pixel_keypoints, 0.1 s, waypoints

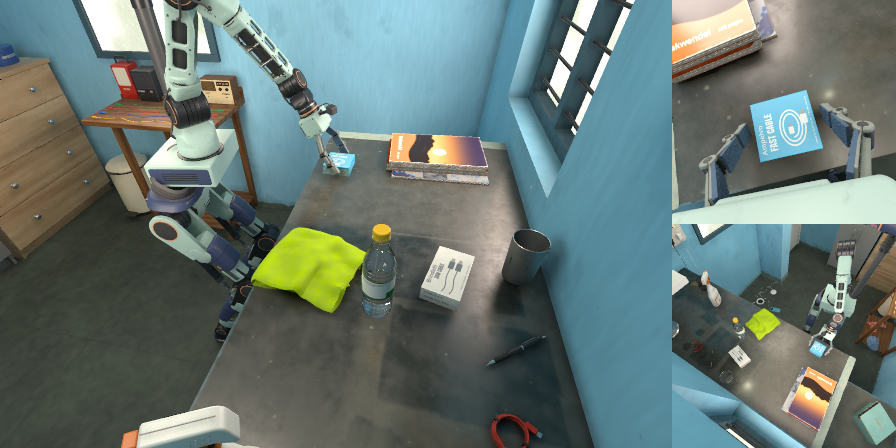R 14 -207 1156, 51 73 45, -26 63 -73, 116. Base. Camera 614, -3 -76 -64

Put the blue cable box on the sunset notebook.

R484359499507395487500416512 B500500500
